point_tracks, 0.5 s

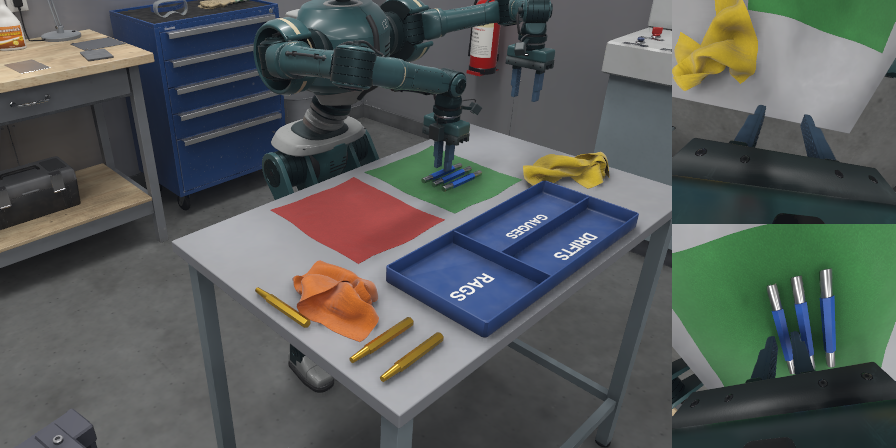R 269 -150 1541, 1 86 50, 65 38 -66, 20. L 492 -338 1596, 2 88 48, -67 -35 66, 50. Base. Camera 665, -2 -87 -49
0: (445.8, 117.9, 1.481)
1: (435.8, 160.8, 1.555)
2: (448.1, 165.8, 1.528)
10: (530.5, 46.3, 1.539)
11: (512.6, 90.4, 1.619)
12: (536.2, 96.0, 1.573)
base: (0.000, 0.000, 0.000)

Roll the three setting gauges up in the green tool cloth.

0: (449.7, 116.4, 1.471)
1: (433.4, 157.1, 1.558)
2: (458.3, 167.3, 1.505)
